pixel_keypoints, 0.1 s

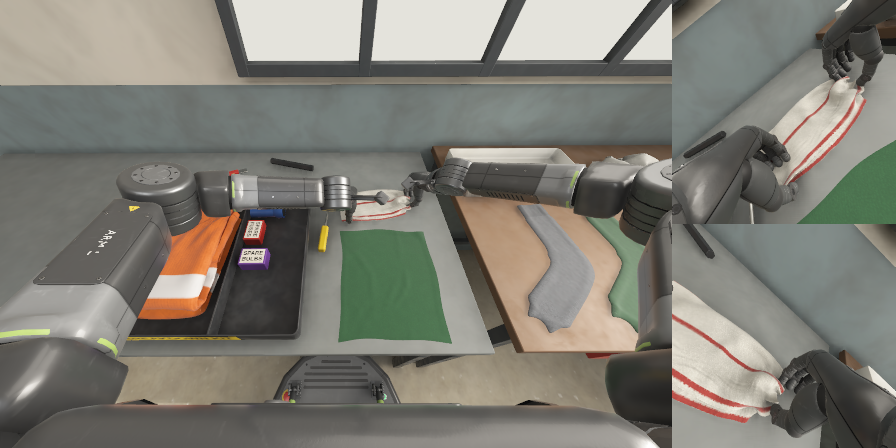R 246 -81 738, -1 57 82, -13 -82 56, 29, tips 16 27 123, 21 70 125, 4 71 125, -12 71 122, -27 73 109. L 45 -30 699, 9 60 79, -14 80 -59, 30, tips 15 -24 125, 21 -69 125, 4 -69 125, -12 -69 122, -27 -71 109. Base. Head 0 50. Camera 558, 0 -60 -80

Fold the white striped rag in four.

R585423499577473495571454503t500498500i500500500m500498500r500494500l500495500 L512443504513497499514474507t500500500i500499501m500497501r500500500l500500500 B500500500
